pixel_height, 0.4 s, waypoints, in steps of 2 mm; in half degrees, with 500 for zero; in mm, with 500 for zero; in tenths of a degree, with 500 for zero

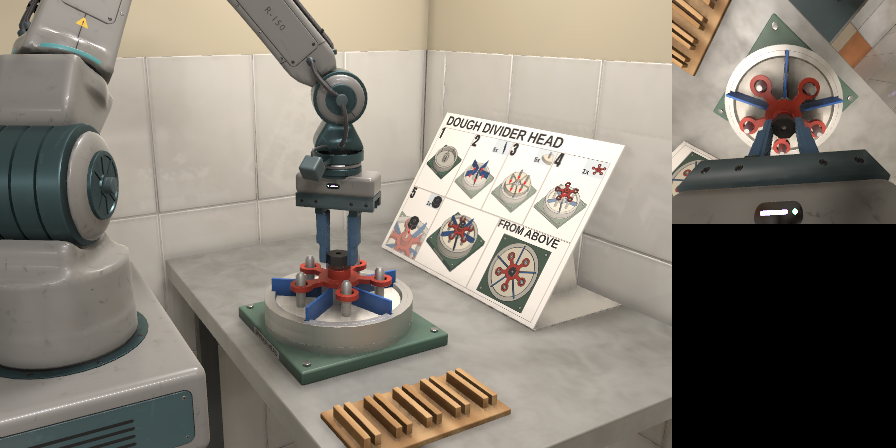R 3 317 874, 0 100 0, -95 0 31, 30. Base. Camera 1257, 0 30 96, 100 0 0

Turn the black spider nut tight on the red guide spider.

R338253471500500501511 B500500500
